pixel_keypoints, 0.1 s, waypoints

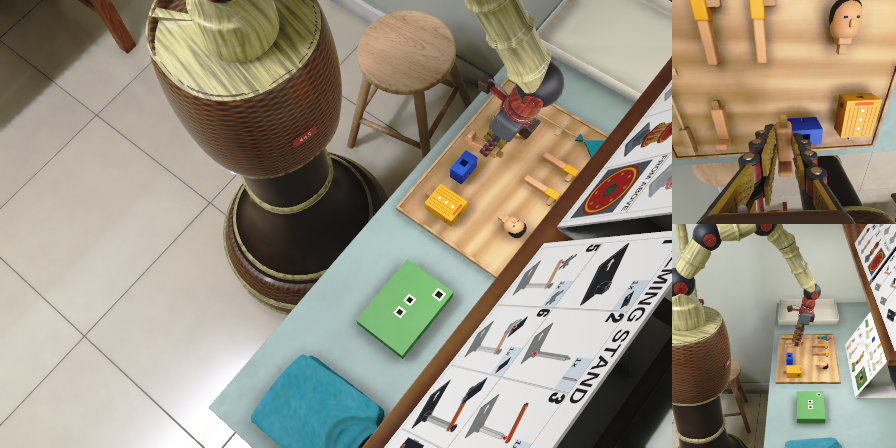R 324 -166 1607, -12 28 95, -64 71 -29, 19. Base. Camera 1541, -12 -41 -91

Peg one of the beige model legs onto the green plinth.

R636382484637419480629434483 B501500500
